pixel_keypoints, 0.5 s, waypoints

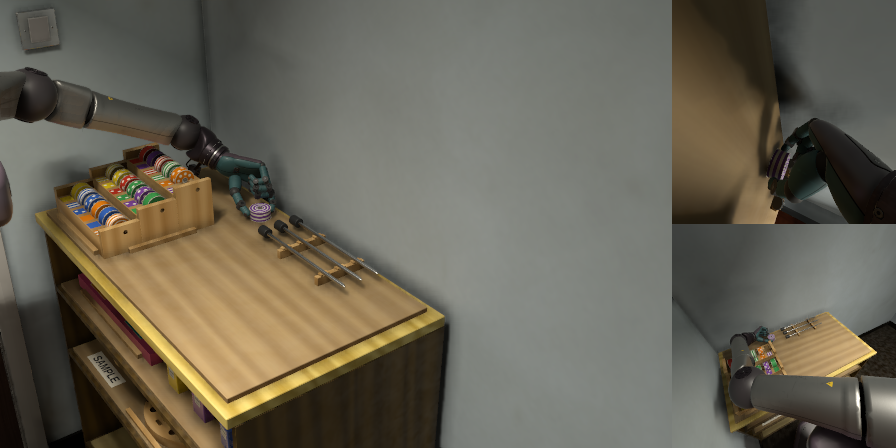R -166 -33 1698, 34 85 -40, 89 -15 44, 27, tips 15 16 125, 15 74 125, 7 43 74, -10 40 66, -21 39 59. Base. Camera 784, 0 -89 -46

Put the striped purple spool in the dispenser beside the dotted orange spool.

R405359469412437483426435480t500508499i500494499m500500495r500500495l500500496 B500500500
